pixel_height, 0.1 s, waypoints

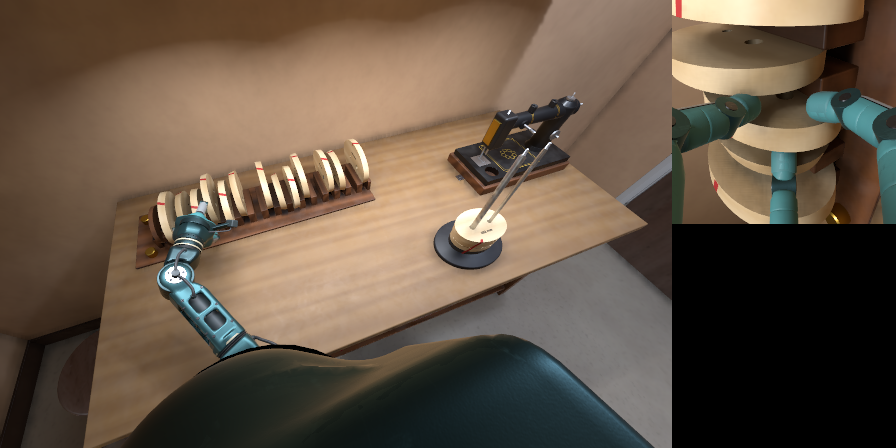R -379 608 455, -31 57 76, -31 69 -65, 36, tips 0 -26 153, 22 13 153, -23 13 153. Base. Head -36 54. Camera 695, 0 81 59, 100 0 0

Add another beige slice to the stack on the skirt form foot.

R200219088500498500489t500505500i495497500m505497500 B500500500 E502501
